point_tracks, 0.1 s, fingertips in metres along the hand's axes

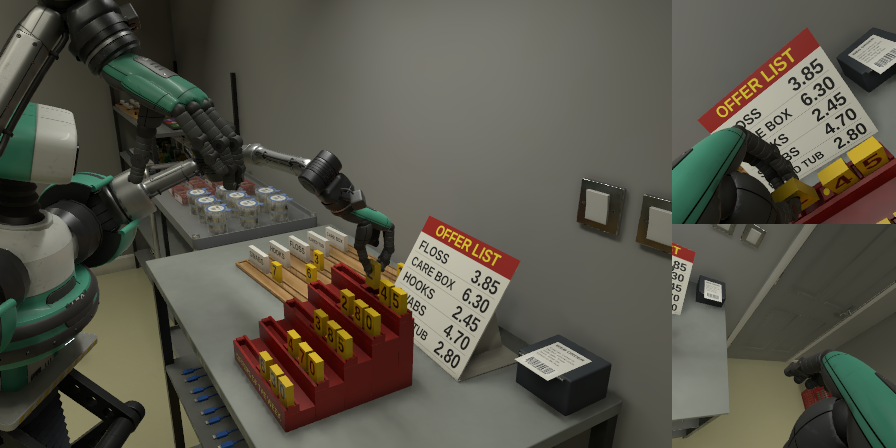R -172 -56 639, 1 94 34, 99 2 -11, 96, tips 15 -12 123, 21 106 124, 4 106 125, -13 107 122, -28 104 102. L 74 79 1089, 1 94 34, -88 17 -44, 9, tips 15 -34 124, 23 -58 126, 6 -58 126, -11 -43 56, -22 -42 51. Base. Camera 660, -1 -94 -34
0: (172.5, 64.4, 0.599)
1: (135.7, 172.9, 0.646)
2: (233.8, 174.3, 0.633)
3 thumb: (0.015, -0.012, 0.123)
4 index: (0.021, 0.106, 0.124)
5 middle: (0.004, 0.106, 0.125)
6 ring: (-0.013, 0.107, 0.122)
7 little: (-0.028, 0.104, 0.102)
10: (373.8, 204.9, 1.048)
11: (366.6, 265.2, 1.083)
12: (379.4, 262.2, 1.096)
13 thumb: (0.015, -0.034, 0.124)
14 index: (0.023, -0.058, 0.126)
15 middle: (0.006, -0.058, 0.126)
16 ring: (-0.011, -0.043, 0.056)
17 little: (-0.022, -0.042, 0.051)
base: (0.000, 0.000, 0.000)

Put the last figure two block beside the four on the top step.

0: (172.7, 64.3, 0.600)
1: (135.9, 172.7, 0.646)
2: (233.9, 174.2, 0.633)
10: (373.9, 210.2, 1.052)
11: (368.7, 269.7, 1.088)
12: (377.5, 267.6, 1.097)
13 thumb: (0.017, -0.048, 0.120)
14 index: (0.022, -0.051, 0.123)
15 middle: (0.006, -0.051, 0.123)
17 little: (-0.022, -0.041, 0.051)
